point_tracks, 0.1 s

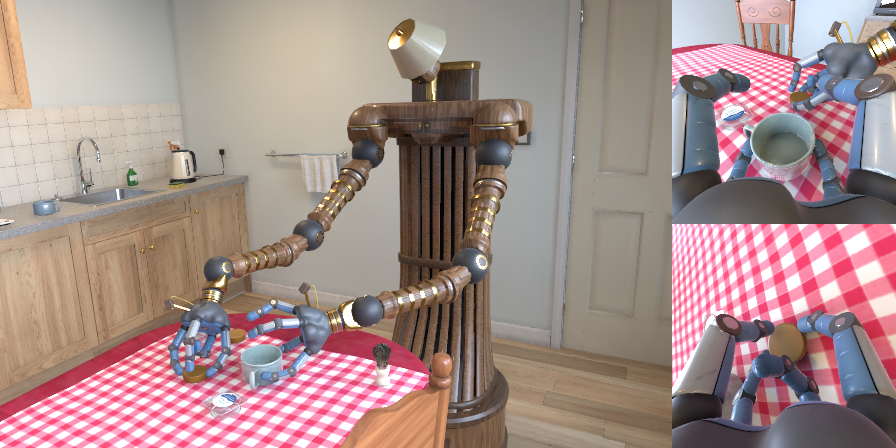R -361 372 1378, -10 85 -51, 15 52 84, 0, tips 0 -32 179, 40 0 179, 0 -26 114, -40 0 179. L -190 298 1342, -96 27 -13, -29 -82 50, 136, tips 0 74 179, 74 0 179, 1 -82 179, -80 1 178. Camera 689, -4 -97 -23
0: (204.7, 323.6, 1.439)
1: (192.8, 366.9, 1.369)
2: (195.7, 369.2, 1.386)
3: (0.000, -0.032, 0.179)
4: (0.040, 0.000, 0.179)
5: (0.000, -0.026, 0.114)
6: (-0.040, 0.000, 0.179)
10: (305.1, 328.6, 1.357)
11: (252.1, 314.3, 1.381)
12: (266.0, 372.4, 1.303)
13: (0.000, 0.074, 0.179)
14: (0.074, 0.000, 0.179)
15: (0.001, -0.082, 0.179)
16: (-0.080, 0.001, 0.178)

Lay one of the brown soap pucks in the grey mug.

3: (0.000, -0.032, 0.178)
4: (0.032, 0.000, 0.178)
6: (-0.031, 0.000, 0.178)
10: (305.1, 328.4, 1.357)
11: (252.7, 316.9, 1.377)
12: (265.2, 369.2, 1.307)
13: (0.000, 0.075, 0.179)
14: (0.075, 0.000, 0.178)
15: (-0.010, -0.062, 0.178)
16: (-0.060, -0.007, 0.178)
